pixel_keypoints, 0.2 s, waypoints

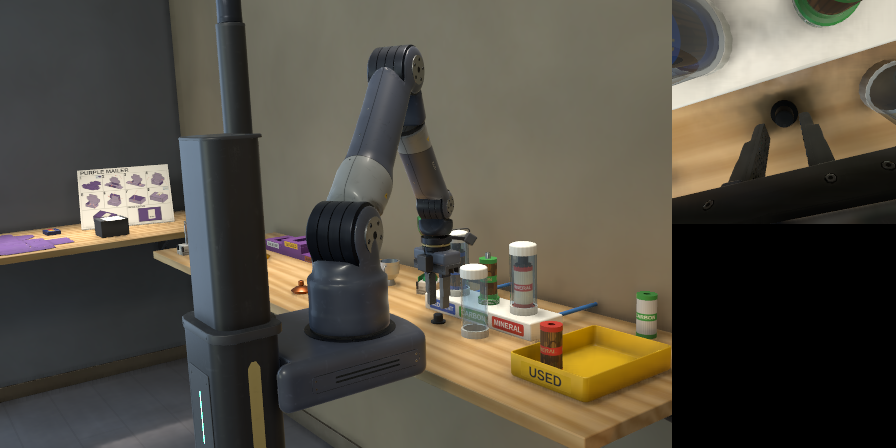R 234 176 1634, 6 98 17, 54 11 -84, 34. Base. Camera 503, -5 -99 -16

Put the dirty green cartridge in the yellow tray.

R602500494 B500500500
